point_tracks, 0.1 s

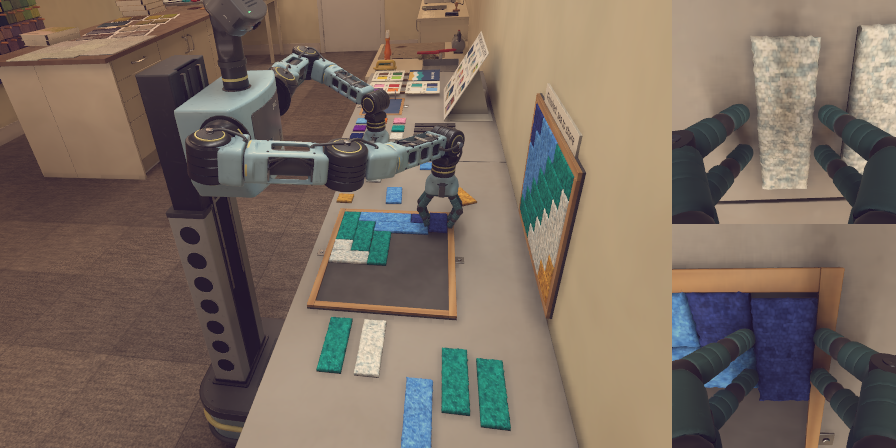R 274 -13 1266, 3 86 51, 98 7 -18, 43, tips 19 -29 131, 19 30 131, -19 30 131, -19 -30 131. L 137 -189 1578, 7 84 53, -97 -7 24, 51, tips 19 33 131, 19 -34 131, -19 -34 131, -19 34 131. Base. Camera 711, -7 -84 -53
0: (441.4, 177.2, 1.205)
1: (425.5, 217.3, 1.272)
2: (449.7, 218.9, 1.260)
3: (0.019, -0.029, 0.131)
4: (0.019, 0.030, 0.131)
5: (-0.019, 0.030, 0.131)
6: (-0.019, -0.030, 0.131)
10: (375.3, 131.9, 1.514)
11: (365.7, 165.6, 1.586)
12: (386.8, 166.5, 1.569)
13: (0.019, 0.033, 0.131)
14: (0.019, -0.034, 0.131)
15: (-0.019, -0.034, 0.131)
16: (-0.019, 0.034, 0.131)
base: (0.000, 0.000, 0.000)

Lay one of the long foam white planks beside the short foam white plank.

0: (441.5, 177.3, 1.206)
1: (428.5, 217.5, 1.271)
2: (446.9, 218.8, 1.263)
3: (0.019, -0.026, 0.130)
4: (0.019, 0.024, 0.130)
5: (-0.019, 0.025, 0.130)
6: (-0.019, -0.025, 0.130)
10: (375.2, 133.7, 1.517)
11: (365.6, 167.2, 1.589)
12: (386.9, 168.1, 1.572)
